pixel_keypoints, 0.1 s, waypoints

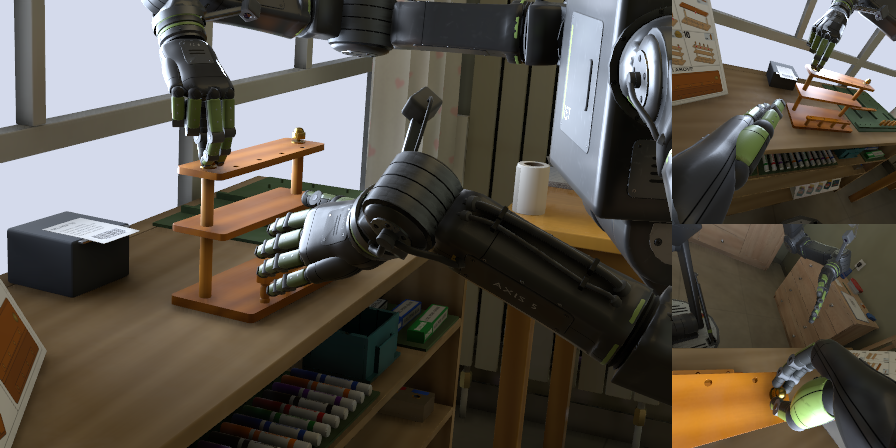R -156 -88 1338, -5 96 26, 47 25 -85, 10, tips 15 34 124, 24 59 125, 7 60 126, -10 40 59, -21 40 54. L 31 34 1089, 32 38 87, 92 8 -37, 30, tips 56 -104 74, 27 -144 97, 4 -154 102, -18 -145 98, -40 -123 85. Base. Camera 469, 6 -96 -26

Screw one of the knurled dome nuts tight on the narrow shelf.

R375248500373391498374396503t501509497i499495498m500494497r500500500l500501498 L491478501551553501509546500t501501501i500500500r500500500l500500499 B500500500
